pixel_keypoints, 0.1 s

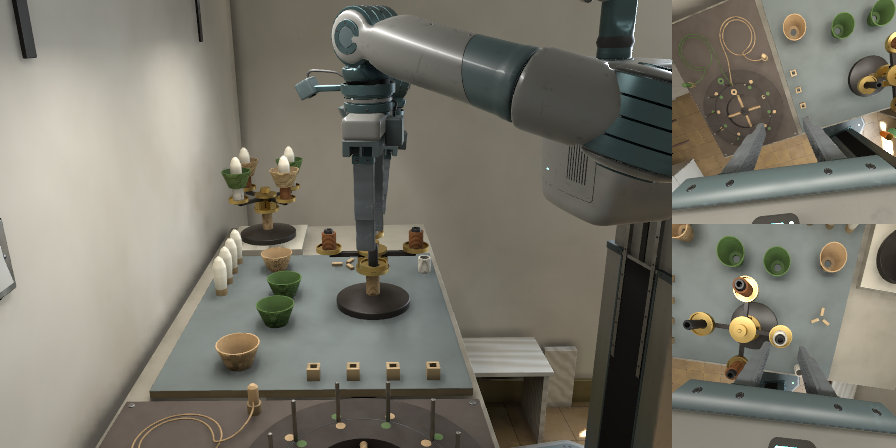R 91 -43 1262, -6 95 32, 2 -32 95, 52. L 48 10 819, 3 95 32, 20 -32 93, 70. Base. Camera 564, -3 -95 -31

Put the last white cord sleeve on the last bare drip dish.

R559390506547477510552464508 L532382500 B500500500
